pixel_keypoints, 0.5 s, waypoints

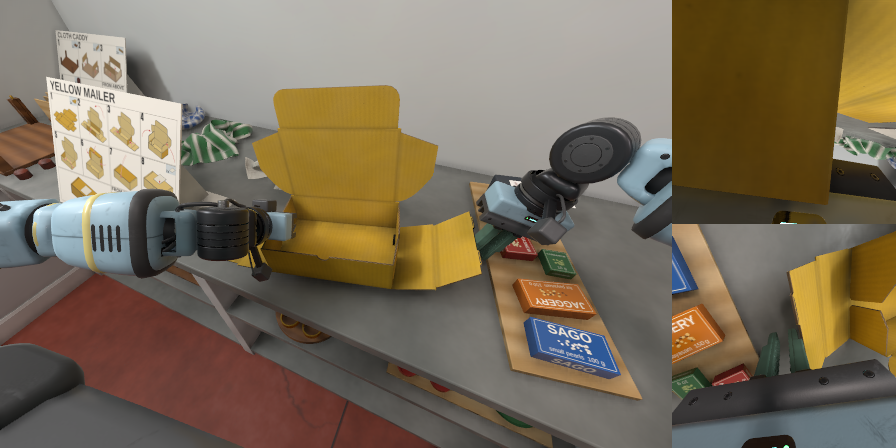R 258 46 457, -24 65 72, -94 -35 0, 13. L -110 -11 571, 25 -11 96, -97 -9 25, 2. Base. Camera 1220, 0 -71 -71

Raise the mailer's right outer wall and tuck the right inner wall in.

R662437482628521487599506485 L430506500451493500457494505 B500500500
